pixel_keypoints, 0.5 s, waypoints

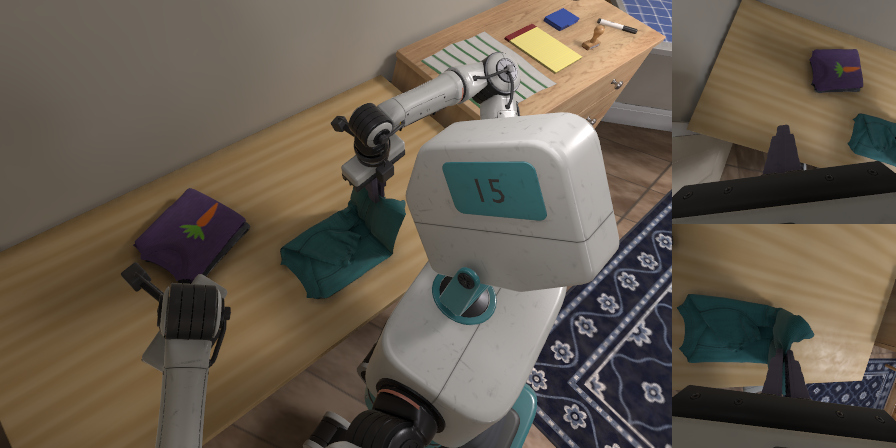R 91 -66 1125, 12 42 90, 77 -61 19, 6. L -246 179 798, -32 31 90, 45 -78 43, 0. Base. Camera 1027, 10 -57 -81

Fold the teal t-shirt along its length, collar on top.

R529419493530464495537455493 L349652500350656501341677499 B500500500
